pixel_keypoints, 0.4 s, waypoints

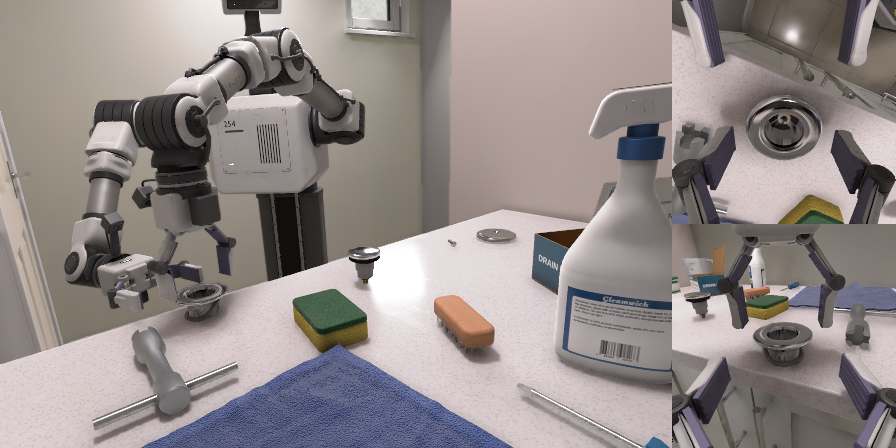R -243 95 602, 85 9 -51, -52 25 -82, 96. L -190 83 567, 7 96 26, 56 -25 79, 86. Camera 262, -6 -96 -26

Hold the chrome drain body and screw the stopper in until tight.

R290575500 L385397503420509509371543496
